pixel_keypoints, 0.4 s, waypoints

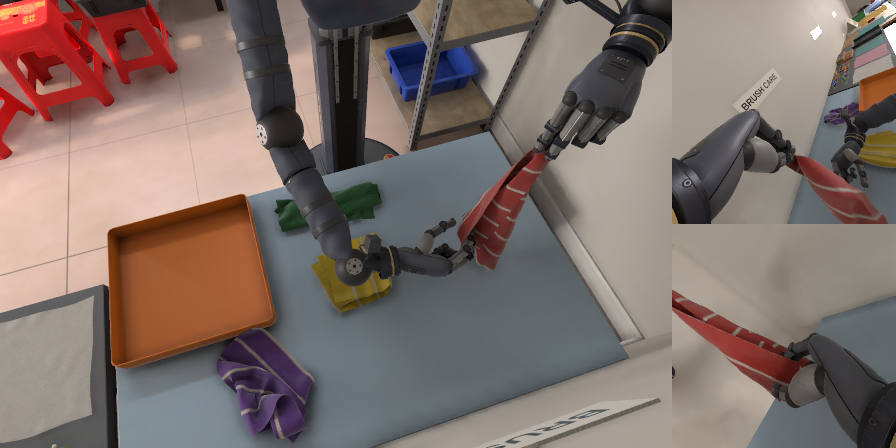R 242 13 766, 69 -66 31, 73 60 -33, 24, tips 14 27 125, 24 67 126, 6 67 126, -10 40 66, -21 39 60. L 296 -107 547, -24 71 67, 57 -45 68, 0, tips 14 -39 125, 23 -46 124, 5 -47 126, -10 -43 56, -22 -42 50. Base. Camera 847, -3 -45 -89

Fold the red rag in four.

R584571500611497501631520499t500500500i500500500m500500500r500500500l500500500 L767260500t502481493i499504498m501507495r500501500l500500500 B500500500
